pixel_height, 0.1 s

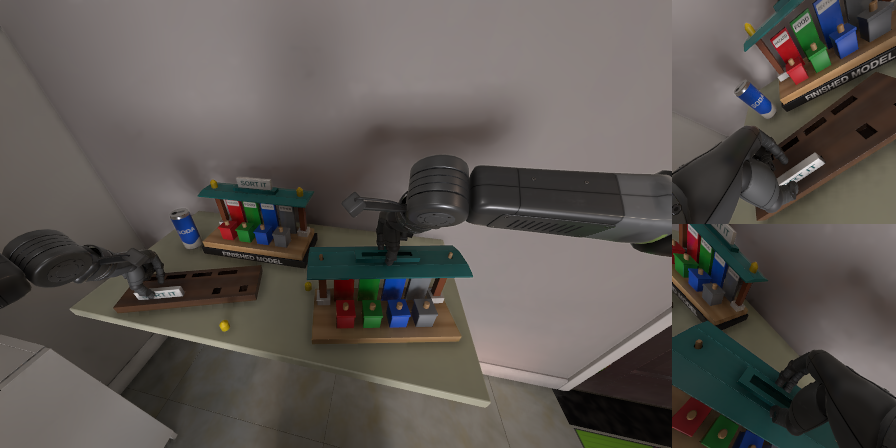R 108 324 353, 0 100 0, -2 0 100, 23, tips 15 26 125, 24 63 125, 6 64 125, -10 43 56, -22 42 51. L -443 441 359, 0 100 0, 11 0 -99, 15, tips 15 -26 124, 15 -68 125, 7 -43 74, -10 -40 66, -21 -40 59. Base. Camera 501, 0 58 82, 100 0 0

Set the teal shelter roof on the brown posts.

R386251178500500500502t500499500i500502500m500502500r500500500l501499501 L157289044500500500495t500497500i500504500m500500500r500500499l500500500 B500500500
